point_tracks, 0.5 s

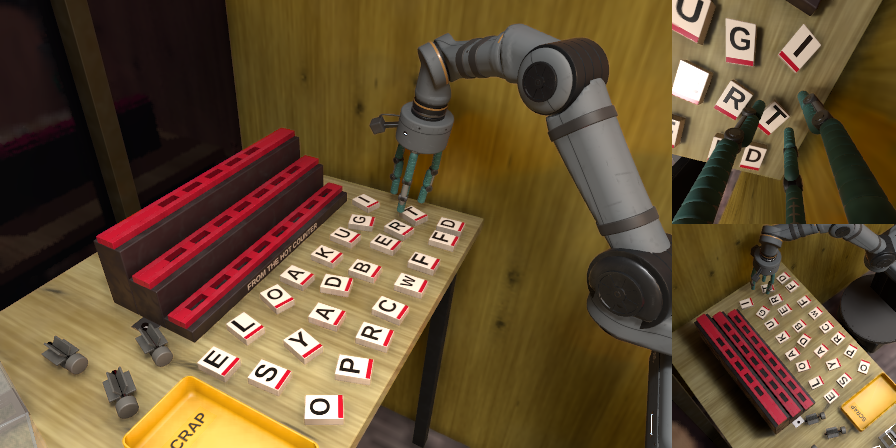R 149 -58 1038, -11 75 66, -61 -57 55, 55. Base. Camera 571, 0 -83 -55
0: (417.7, 147.6, 0.959)
1: (417.5, 205.3, 1.017)
2: (393.3, 186.2, 1.058)
base: (0.000, 0.000, 0.000)

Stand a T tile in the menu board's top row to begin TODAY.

0: (417.2, 158.6, 0.972)
1: (417.1, 214.7, 1.031)
2: (393.2, 195.3, 1.072)
